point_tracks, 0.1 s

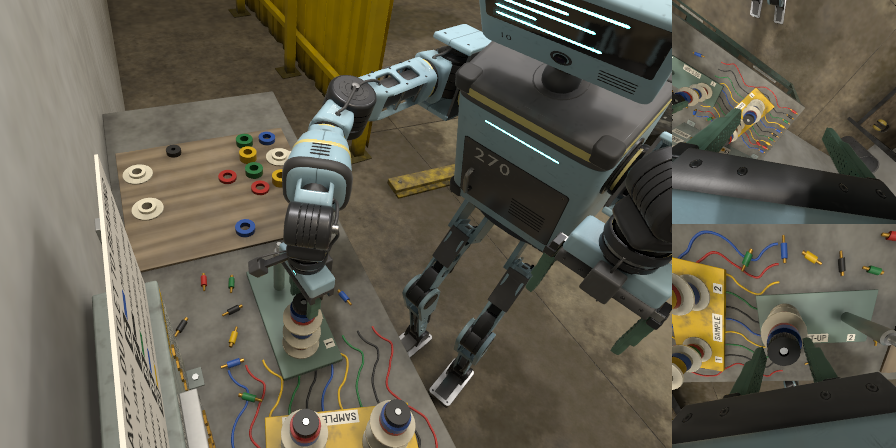R -59 143 893, -8 68 73, -54 -65 54, 50. L 306 111 608, -9 67 74, 69 58 -44, 110. Base. Camera 1755, 9 -67 -74
0: (305.7, 259.7, 0.805)
1: (312.8, 313.6, 0.874)
2: (293.9, 286.0, 0.912)
10: (626.7, 251.3, 0.519)
11: (624.6, 345.4, 0.579)
12: (531.2, 278.2, 0.636)
base: (0.000, 0.000, 0.000)

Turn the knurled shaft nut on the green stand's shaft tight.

0: (305.4, 259.8, 0.805)
1: (319.0, 308.4, 0.883)
2: (287.6, 290.8, 0.903)
10: (626.9, 251.3, 0.519)
11: (624.7, 345.5, 0.579)
12: (531.3, 278.3, 0.636)
